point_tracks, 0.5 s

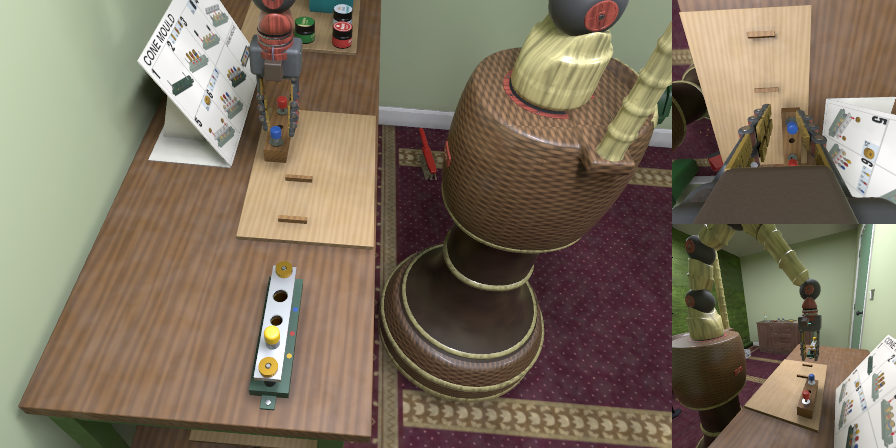R -117 -211 1055, -5 65 76, -100 -8 0, 40. Base. Camera 835, 5 -64 -77
0: (275.8, 69.5, 0.963)
1: (292.5, 121.6, 1.055)
2: (263.5, 119.3, 1.055)
base: (0.000, 0.000, 0.000)

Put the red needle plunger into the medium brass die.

0: (277.6, 36.1, 1.051)
1: (292.8, 86.5, 1.143)
2: (265.9, 84.4, 1.143)
